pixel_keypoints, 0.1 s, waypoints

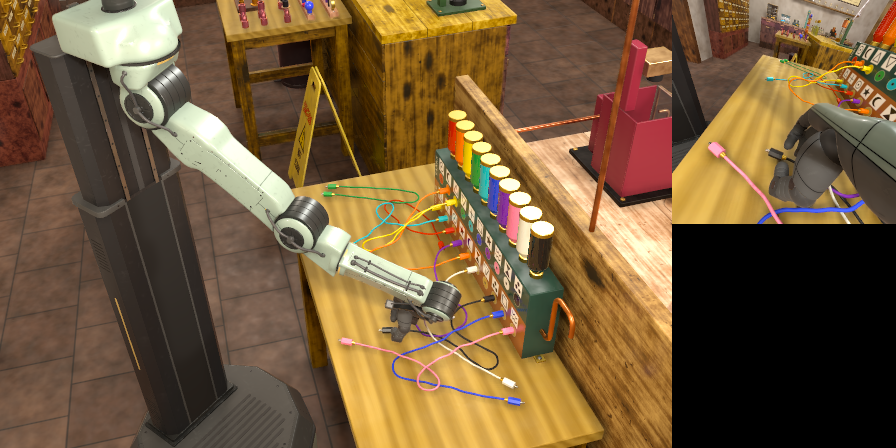R 142 255 1781, -30 75 59, 4 -61 79, 13, tips 22 34 128, 23 79 130, 8 53 90, -14 48 80. Base. Camera 1331, -6 -79 -61

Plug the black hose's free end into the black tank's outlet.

R571603508554662507554643510t500500500m500500499r500500499 B500500500
